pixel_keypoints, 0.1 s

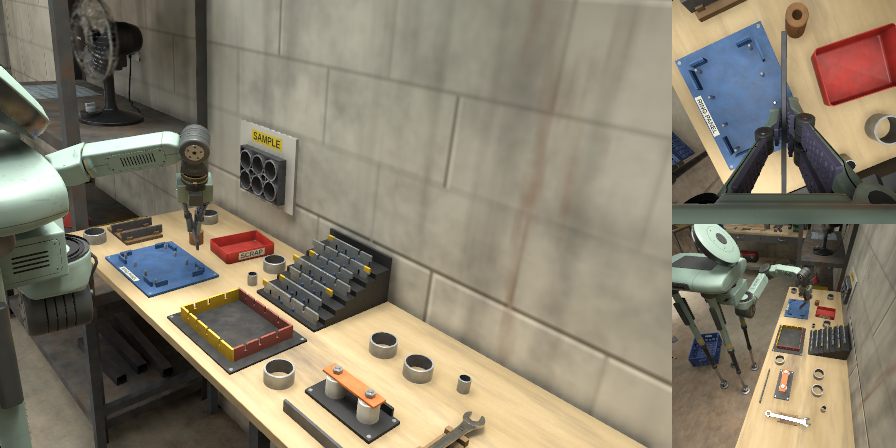R -363 2 1460, -17 75 64, 95 -5 32, 6. Camera 697, 7 -93 -37

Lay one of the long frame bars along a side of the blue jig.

R354449521348503519354502519
